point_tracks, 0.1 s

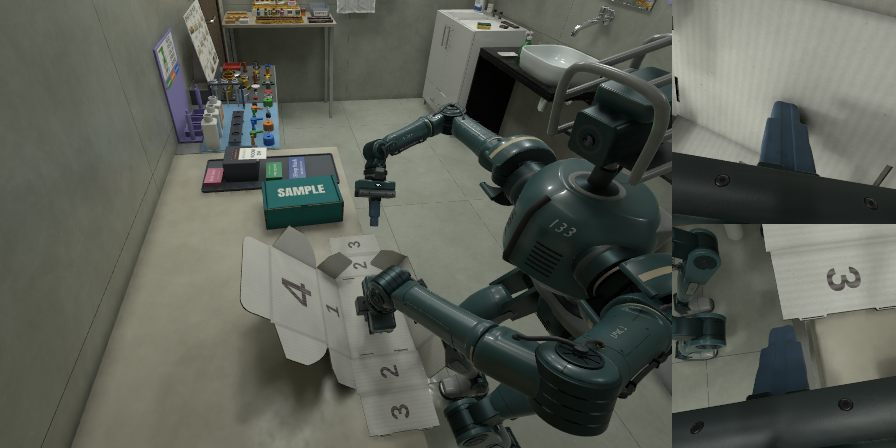R 111 -5 1089, -3 100 -1, -97 -3 -26, 0. L 76 210 853, -11 47 88, 12 88 -46, 0. Base. Camera 1525, 2 -76 -65
0: (374.2, 180.3, 1.090)
1: (376.4, 221.5, 1.092)
2: (370.0, 221.3, 1.087)
10: (379.6, 299.8, 0.748)
11: (369.2, 319.5, 0.848)
12: (367.8, 310.8, 0.858)
base: (0.000, 0.000, 0.000)

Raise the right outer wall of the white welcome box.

0: (373.8, 189.6, 1.110)
1: (375.2, 230.1, 1.117)
2: (368.8, 229.9, 1.112)
10: (378.9, 302.7, 0.755)
11: (369.2, 321.9, 0.855)
12: (367.8, 313.2, 0.864)
